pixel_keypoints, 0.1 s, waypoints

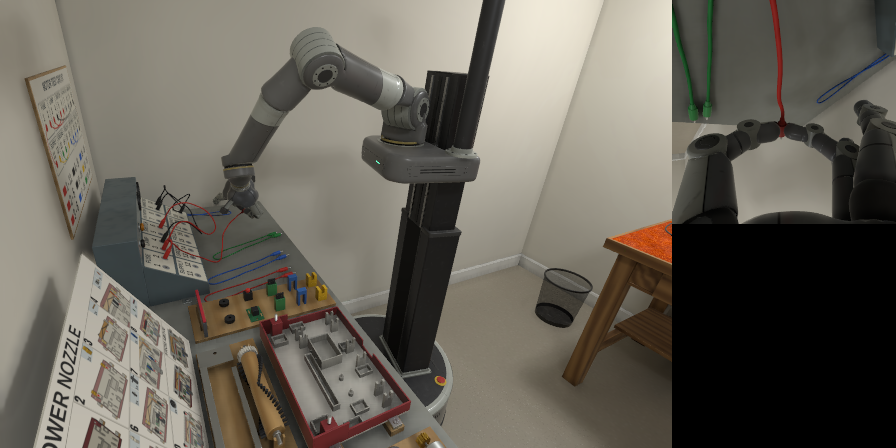R -333 -51 1276, -18 42 89, -83 -55 9, 4, tips 0 -17 158, 30 99 174, 0 10 161, -30 95 176. Base. Camera 609, 6 -90 -43

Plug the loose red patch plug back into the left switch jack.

R404443484405473480403470481t500511494i500497501m500484491r500500500 B500500500
